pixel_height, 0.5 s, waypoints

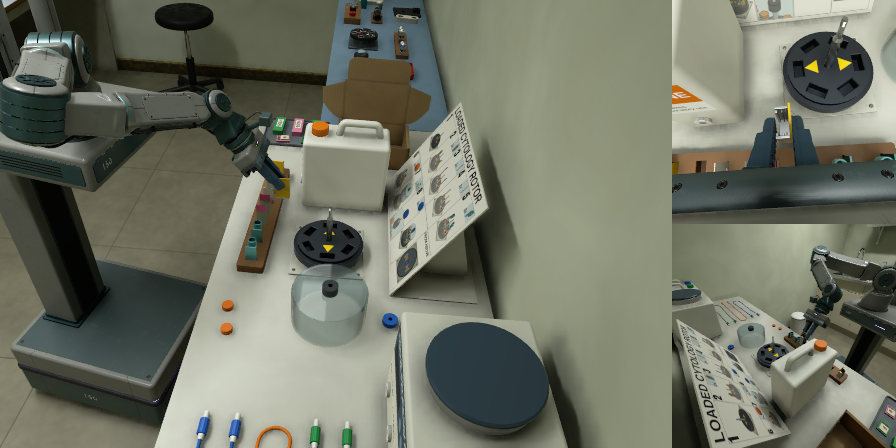R -89 722 992, 64 77 -4, -7 1 -100, 15. Base. Camera 857, 4 65 76, 100 -6 0

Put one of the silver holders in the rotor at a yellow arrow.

R323225122500499499496 B500500500
